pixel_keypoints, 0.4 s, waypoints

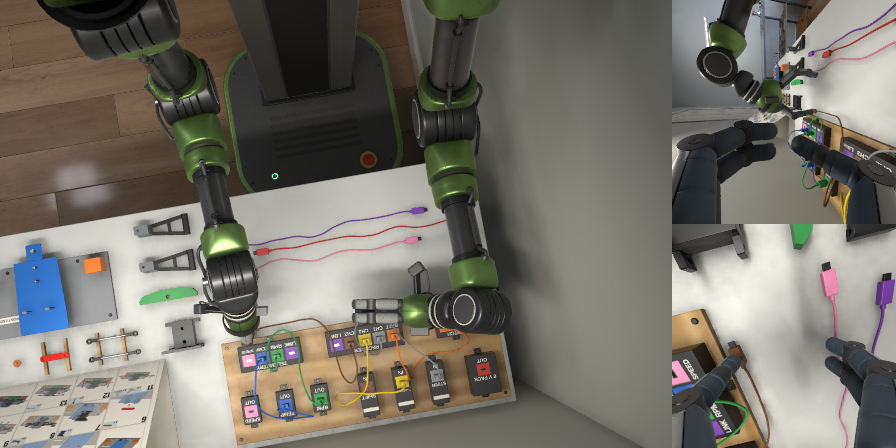R -169 157 1367, -1 1 100, -3 -100 1, 92, tips 0 -56 145, 12 53 146, -12 53 146. L 31 153 1238, -97 3 25, 25 12 96, 13, tips 0 16 129, 12 -15 130, -12 -14 130. Base. Camera 1401, 0 -8 -100

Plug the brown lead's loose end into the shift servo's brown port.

R400602502409633502408553501t500504500i500500500m500500500 L584628500519628502514628498t500500500i500500500m500499500 B500501500
